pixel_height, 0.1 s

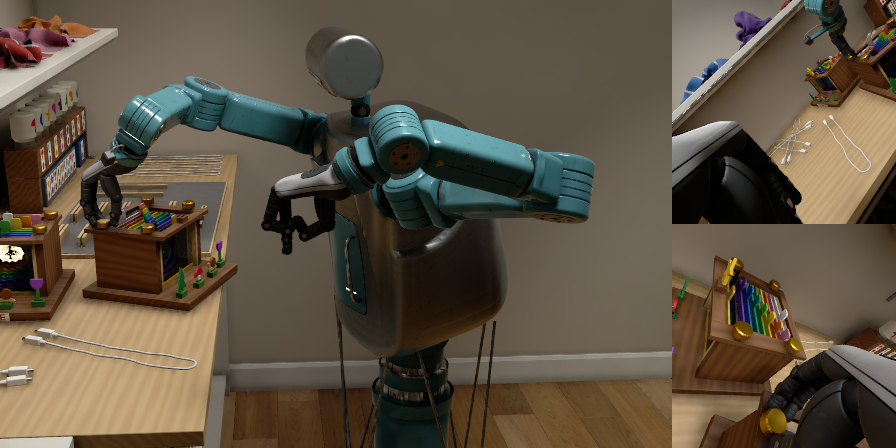R -423 486 1585, 0 100 0, -81 0 59, 16, tips 6 32 122, 25 64 125, 6 63 124. L -64 398 1176, -25 97 6, 94 26 -20, 0, tips 21 -44 81, 18 -47 124, 6 -44 75. Base. Camera 638, 0 30 96, 100 -1 0

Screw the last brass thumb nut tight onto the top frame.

R103218154500482500504t502497501i499502500m500502500 L287246240t500500500i500499501m500500500 B500500500
